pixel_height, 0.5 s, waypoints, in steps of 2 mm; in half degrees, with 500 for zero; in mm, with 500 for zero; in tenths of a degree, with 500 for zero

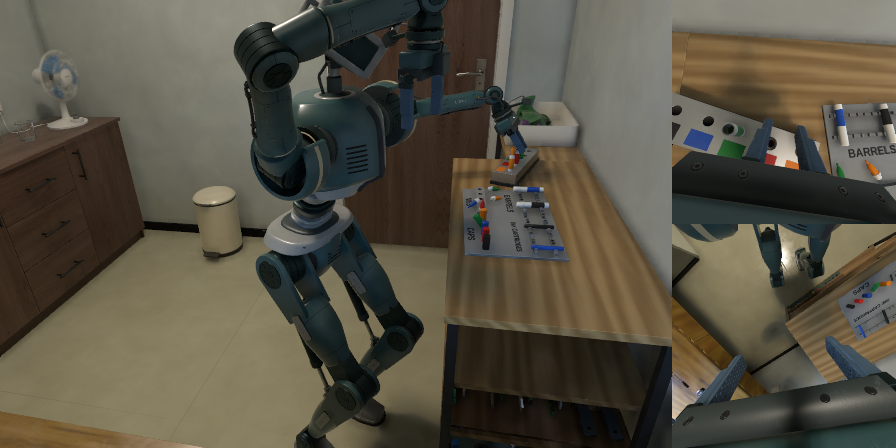R 153 247 929, 0 100 0, 58 0 82, 110. L 616 567 1629, 50 83 -25, -46 0 -89, 32. Base. Camera 1486, -2 45 89, 100 5 0

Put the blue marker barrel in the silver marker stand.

R422114619500500500500 L527161450528481569500 B500500500
